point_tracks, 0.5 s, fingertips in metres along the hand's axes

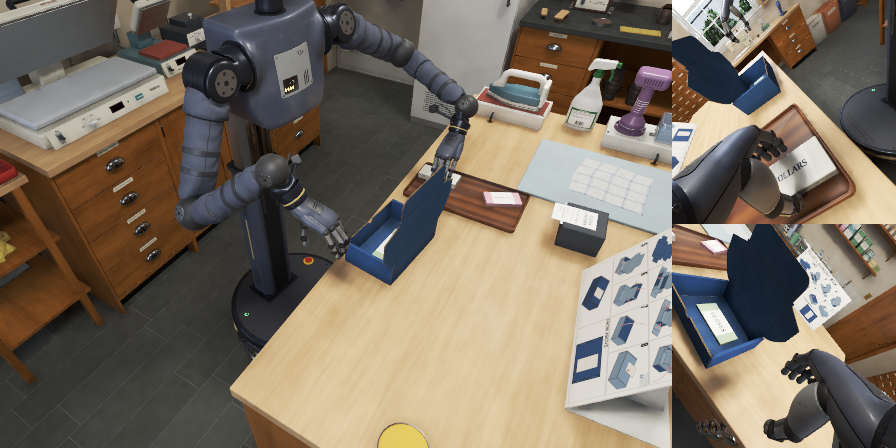R -30 49 1050, 0 79 61, 97 15 -19, 67, tips 15 6 125, 21 88 125, 4 89 125, -12 89 122, -28 91 109. L 347 -173 1490, 0 74 67, 53 -57 63, 63, tips 15 -8 124, 21 -86 126, 4 -86 125, -13 -86 121, -28 -88 109. Base. Camera 1799, -1 -74 -68
0: (321.7, 202.3, 0.976)
1: (304.5, 241.1, 1.058)
2: (340.5, 247.0, 1.041)
3 thumb: (0.015, 0.006, 0.125)
4 index: (0.021, 0.088, 0.125)
5 middle: (0.004, 0.089, 0.125)
6 ring: (-0.012, 0.089, 0.122)
7 little: (-0.028, 0.091, 0.109)
10: (444.9, 139.8, 1.410)
11: (443.8, 164.9, 1.517)
12: (434.3, 177.3, 1.464)
13 thumb: (0.015, -0.008, 0.124)
14 index: (0.021, -0.086, 0.126)
15 middle: (0.004, -0.086, 0.125)
16 ring: (-0.013, -0.086, 0.121)
17 little: (-0.028, -0.088, 0.109)
base: (0.000, 0.000, 0.000)

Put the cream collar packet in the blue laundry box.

0: (321.6, 202.1, 0.976)
1: (304.4, 241.0, 1.058)
2: (340.4, 246.9, 1.042)
5 middle: (0.004, 0.088, 0.125)
6 ring: (-0.012, 0.090, 0.122)
7 little: (-0.027, 0.090, 0.109)
10: (444.6, 142.6, 1.418)
11: (443.5, 167.4, 1.525)
12: (434.0, 179.8, 1.473)
